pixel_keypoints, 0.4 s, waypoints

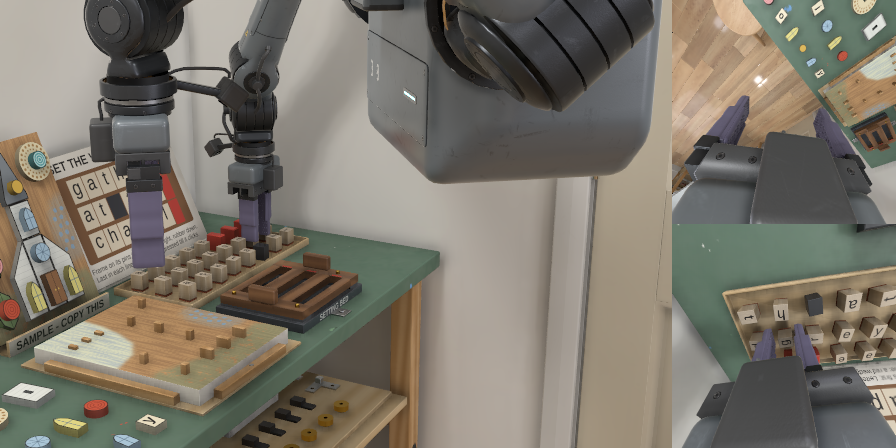R -134 11 1773, 0 95 31, -42 28 -86, 30. L -180 12 1008, 0 95 31, -19 -30 94, 94. Base. Camera 587, 0 -95 -31

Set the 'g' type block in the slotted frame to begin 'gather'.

R418405500423505493416511507 L305333500 B500500500
